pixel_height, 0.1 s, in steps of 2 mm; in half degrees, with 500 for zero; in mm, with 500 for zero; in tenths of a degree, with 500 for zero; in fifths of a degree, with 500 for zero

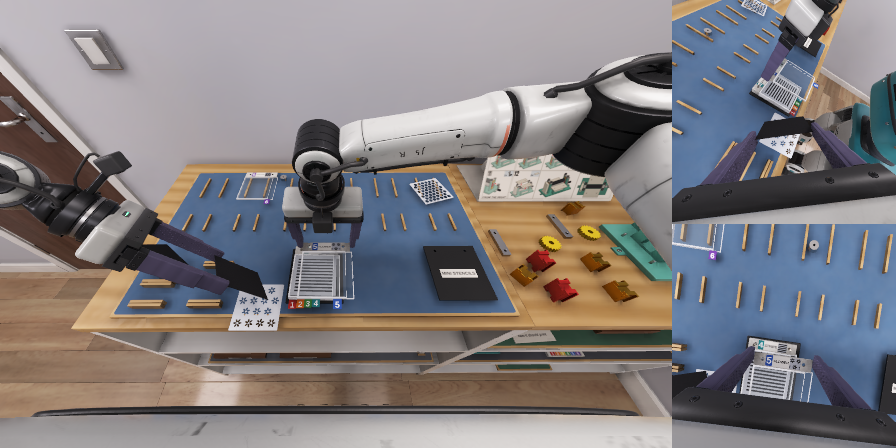R -22 414 296, 0 98 17, 100 0 0, 106. L -218 366 200, 63 77 -1, 48 -40 -78, 99. Base. Head 0 50. Camera 1352, 0 77 64, 100 0 0

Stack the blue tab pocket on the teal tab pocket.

R323239468500500500496 L216268493500500500495 B500500500 E501500
